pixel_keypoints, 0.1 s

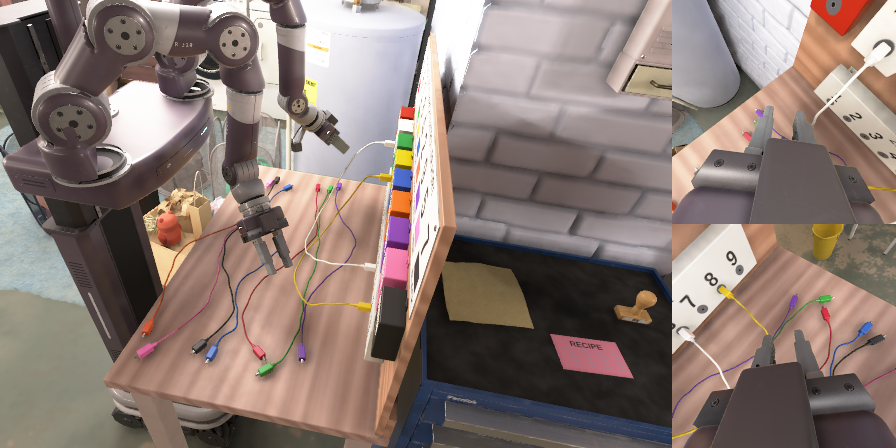R -124 91 870, 37 93 3, -79 33 -51, 30. L 14 -235 1189, 56 36 74, 49 58 -65, 30. Base. Camera 769, 8 -77 -63

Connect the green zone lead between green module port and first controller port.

R423494483449569472428579477 L480357507507393513498382510 B500500500
